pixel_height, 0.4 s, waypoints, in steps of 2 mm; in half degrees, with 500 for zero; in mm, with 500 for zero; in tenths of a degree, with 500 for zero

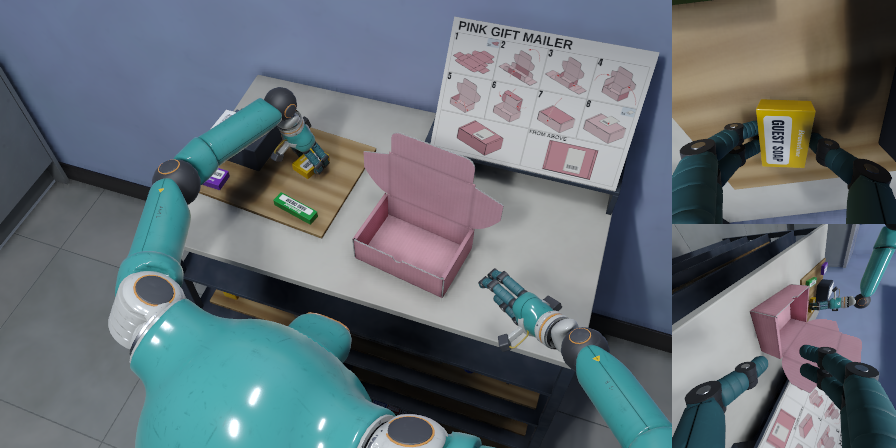R 209 1117 660, -44 47 77, -42 -86 28, 34, tips 0 -26 145, 12 25 147, -12 25 147. L -163 1245 1131, 17 97 17, -72 1 69, 47, tips 0 33 145, 12 -31 146, -12 -31 146. Base. Camera 2129, -6 80 60, 100 8 0

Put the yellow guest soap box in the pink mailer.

R494290507500500500501t500501500i500501500m500500500 L309153473500497500485t500485496i500511498m500513497 B500500500
